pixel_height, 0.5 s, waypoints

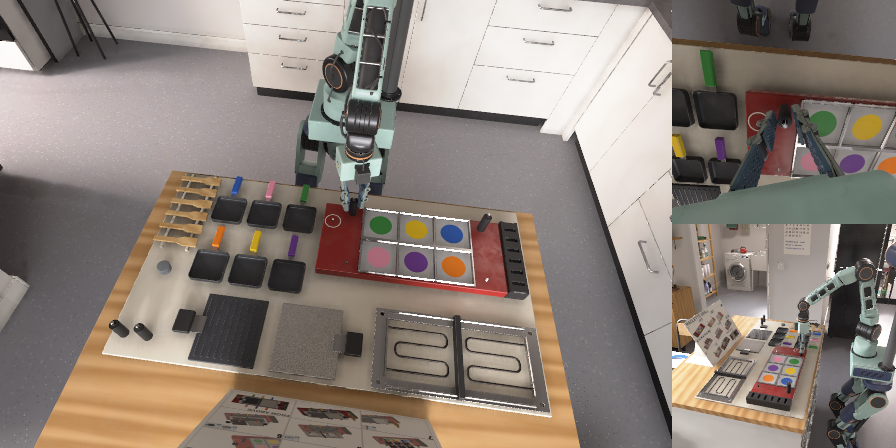R 76 803 633, 0 100 0, 97 0 22, 29. Base. Camera 892, 3 82 57, 100 -4 0

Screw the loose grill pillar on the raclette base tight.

R353201088500370500500 B500500500
